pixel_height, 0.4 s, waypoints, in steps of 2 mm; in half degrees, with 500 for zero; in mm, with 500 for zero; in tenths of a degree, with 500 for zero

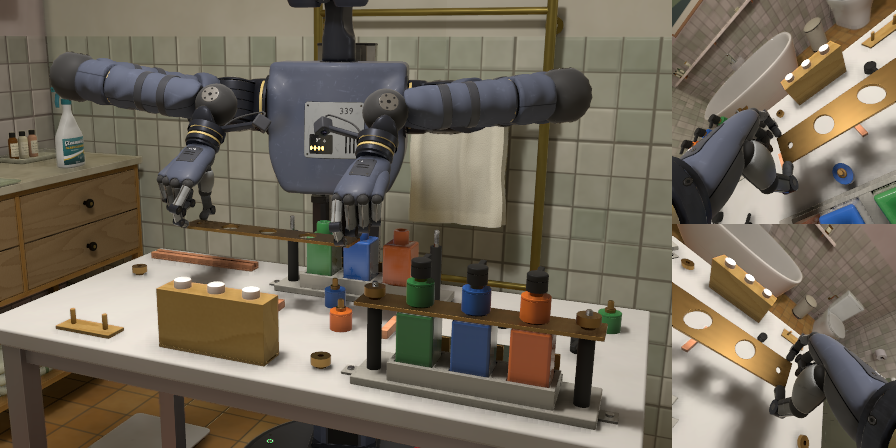R -238 304 1231, -1 100 -1, -40 -1 -92, 27, tips 16 18 107, 16 75 108, 6 45 63, -10 43 56, -22 42 51. L 23 305 1119, 0 100 0, 39 0 92, 27, tips 16 -19 107, 16 -76 108, 6 -45 63, -10 -43 56, -22 -42 51. Base. Camera 1277, 0 24 97, 100 0 0

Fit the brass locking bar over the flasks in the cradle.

R269207498500500500485t501513496i502487495m500500501r500500500l500500501 L429223498500500500485t501487496i502513495m500500501r500500500l500500500 B500500500
